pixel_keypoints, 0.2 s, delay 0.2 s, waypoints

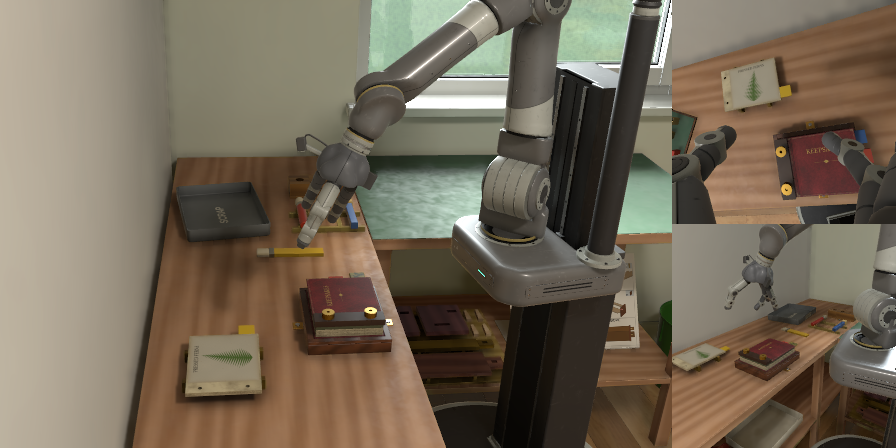R -49 9 1572, -47 86 22, 8 -21 98, 103, tips 0 -69 176, 30 125 157, 0 57 178, -30 125 157. Base. Camera 913, 3 -91 -42

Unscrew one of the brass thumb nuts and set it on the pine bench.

R502438499468527513485517491t500514500i500500500m500480486r500500500 B500500500
